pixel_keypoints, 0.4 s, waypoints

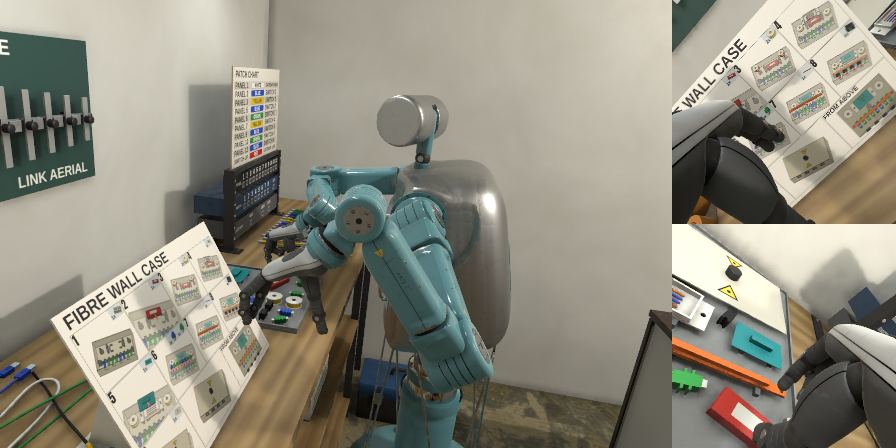R -157 109 1287, -18 92 36, -83 -34 44, 24, tips 15 20 124, 15 75 126, 6 44 74. L -79 151 745, -8 95 30, 97 14 -18, 96, tips 15 12 123, 21 -106 124, 4 -106 125. Base. Camera 574, 8 -95 -30

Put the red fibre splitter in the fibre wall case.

R447522511446585512435578509t500500500i500500500m500500500 L453535500
